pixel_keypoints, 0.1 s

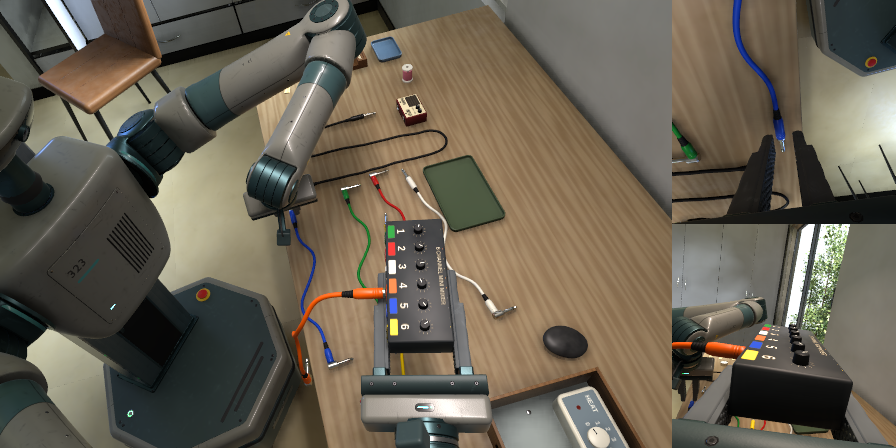R 99 74 581, 4 -82 58, 99 -6 -15, 70. L -103 -28 1027, 0 15 99, -96 29 -5, 21. Camera 1601, -14 -58 -80

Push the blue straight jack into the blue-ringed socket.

R585735499547589498613586501 L449467514446487512464479512
